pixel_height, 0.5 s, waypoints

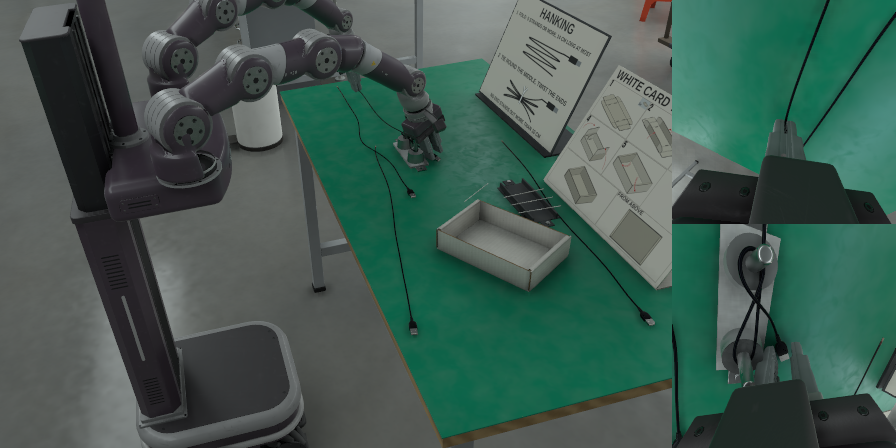R 190 813 1489, 29 94 19, 75 -35 57, 19. L 5 799 1905, 17 97 16, -88 23 -41, 2. Base. Camera 838, -4 56 82, 100 7 0

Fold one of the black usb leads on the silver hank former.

R434128115502518503504 L349087039495485502498 B500500500
